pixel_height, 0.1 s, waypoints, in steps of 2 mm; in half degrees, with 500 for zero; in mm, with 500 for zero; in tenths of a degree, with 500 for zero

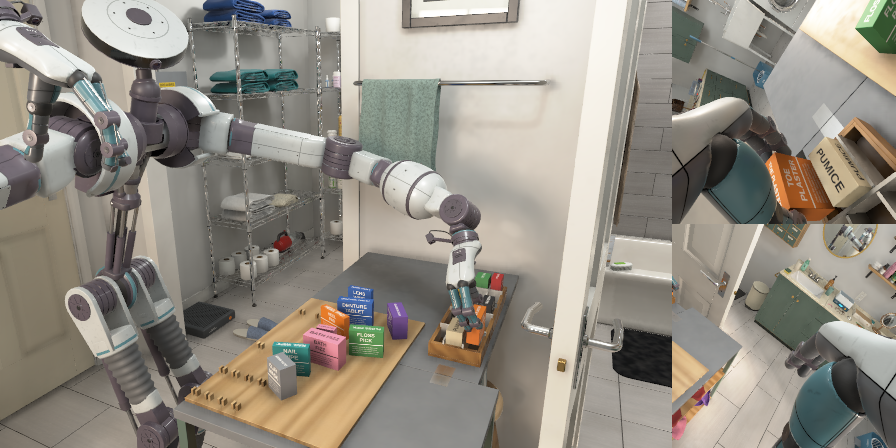R -354 100 665, 0 100 0, 95 0 -32, 119, tips 21 -14 152, 30 130 154, 6 130 155. L 324 558 1063, 39 91 -17, 44 -1 90, 65, tips 22 -15 153, 34 -101 155, 9 -101 154. Base. Camera 1490, 0 29 96, 100 1 0

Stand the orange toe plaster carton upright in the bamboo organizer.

R073152695500500500500 L474316462500500501485t501486499i499507500m500507499 B500500500
